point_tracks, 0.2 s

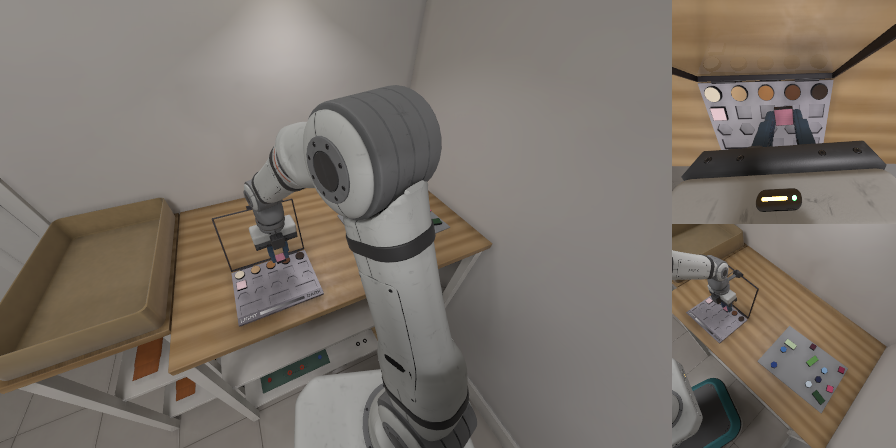R -162 91 689, 0 72 69, 89 -31 33, 26. Base. Camera 1408, 0 -73 -69
0: (271.1, 224.6, 0.606)
1: (270.8, 257.4, 0.682)
2: (286.3, 251.7, 0.697)
base: (0.000, 0.000, 0.000)

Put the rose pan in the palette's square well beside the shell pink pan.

0: (252.6, 234.8, 0.592)
1: (254.7, 266.8, 0.667)
2: (269.4, 262.0, 0.680)
